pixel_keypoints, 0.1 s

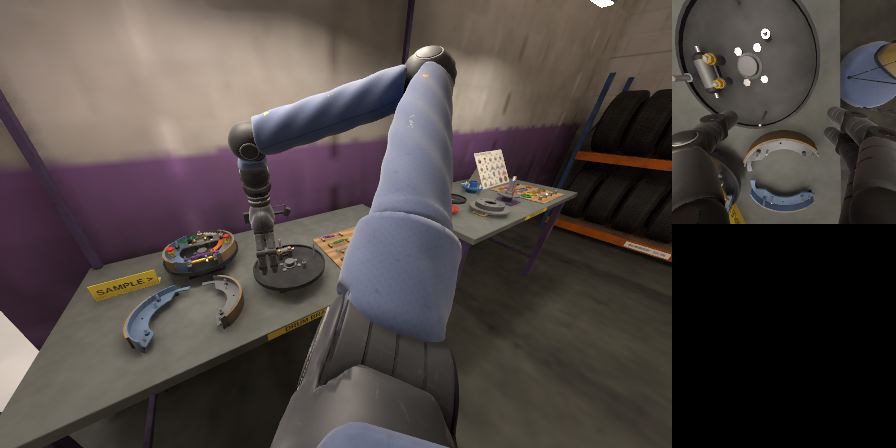R -218 98 724, 0 89 46, 29 44 -85, 118, tips 0 -73 177, 15 67 178, -15 68 178. Base. Head -76 27. Camera 577, 0 -89 -45

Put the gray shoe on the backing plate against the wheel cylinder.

R412497495425531489412565500t500507500i500488500m500489500 B500500500
